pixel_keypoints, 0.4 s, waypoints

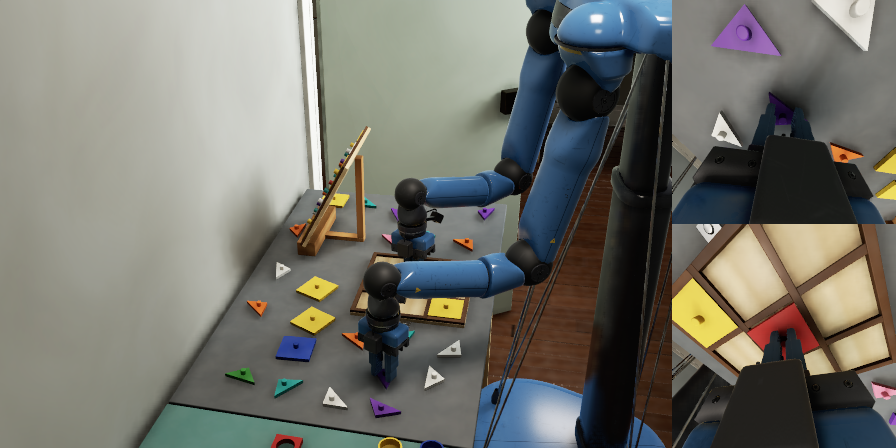R 192 131 1863, 8 90 43, -79 -20 58, 10. L 100 306 1586, 4 88 48, -78 -27 56, 25. Base. Camera 1858, -4 -87 -48

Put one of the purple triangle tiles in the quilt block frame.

R577517498580582503574578499 L546649500543715496550721505 B500500500
